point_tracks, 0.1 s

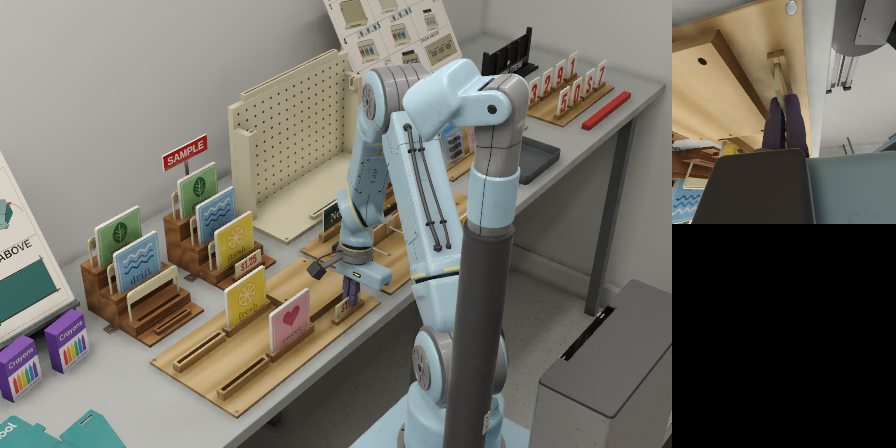R 26 141 1821, -10 89 44, 78 35 -52, 3. Base. Camera 2017, 1 -83 -55
0: (355.3, 241.3, 1.768)
1: (343.8, 294.2, 1.827)
2: (353.1, 298.7, 1.815)
base: (0.000, 0.000, 0.000)

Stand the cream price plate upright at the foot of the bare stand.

0: (354.8, 232.7, 1.758)
1: (343.7, 286.4, 1.816)
2: (352.0, 290.5, 1.806)
